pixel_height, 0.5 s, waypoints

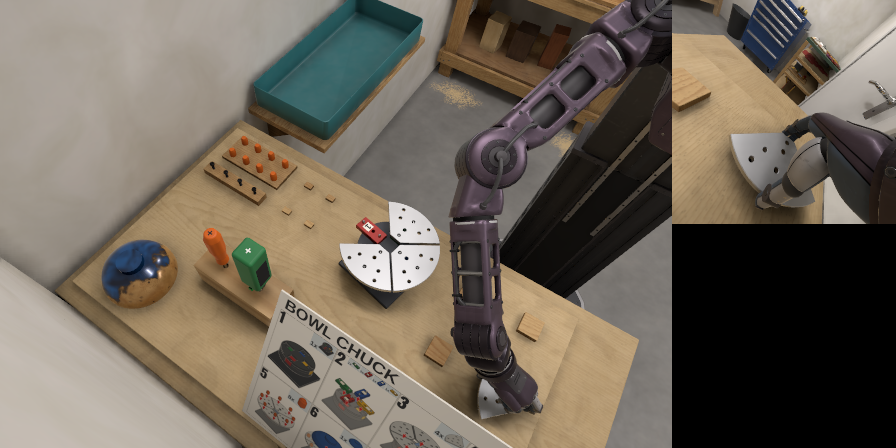R 316 820 145, 1 100 -1, 83 -2 -56, 77, tips 12 -5 105, 20 85 105, 6 85 105, -8 34 53, -18 33 48. Base. Camera 854, 1 86 51, 100 -2 0

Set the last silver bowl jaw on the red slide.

R509385050500500500485t501525501i499486502m500487500r500500497l500500496 B500500500
